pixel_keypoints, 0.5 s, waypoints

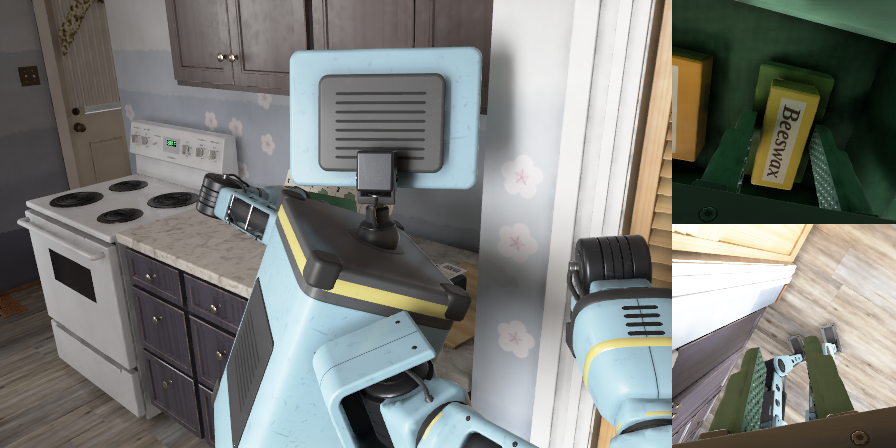R 359 216 790, 20 80 56, 5 56 -83, 29. L -24 171 1653, 5 94 35, 81 17 -56, 40. Base. Camera 765, -3 -94 -35

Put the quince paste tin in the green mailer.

R768641500755715500770757500 L491496476508561472479552481 B500500500
